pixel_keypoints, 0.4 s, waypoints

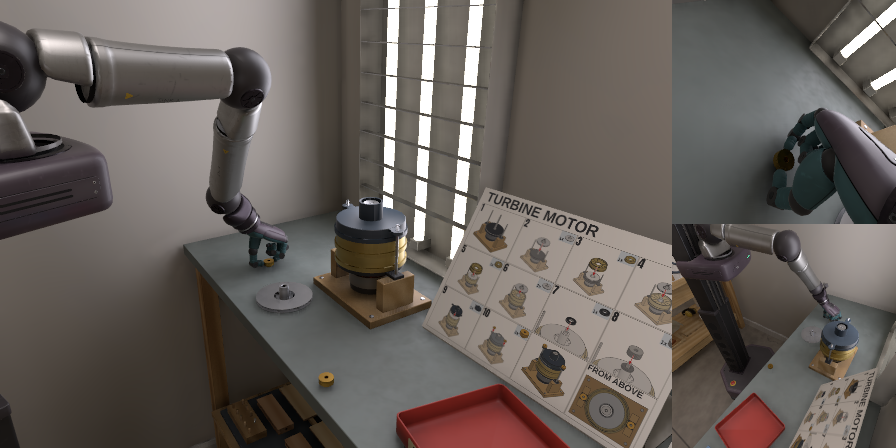R -166 103 1300, 1 93 36, 80 -22 55, 16, tips 17 24 107, 18 66 108, 6 45 62, -10 43 56, -22 42 51. Base. Camera 572, -1 -93 -37

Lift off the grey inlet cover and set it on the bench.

R449414431439492430463484439t498483511i497521512m500499511r500498509l500498508 B500500500
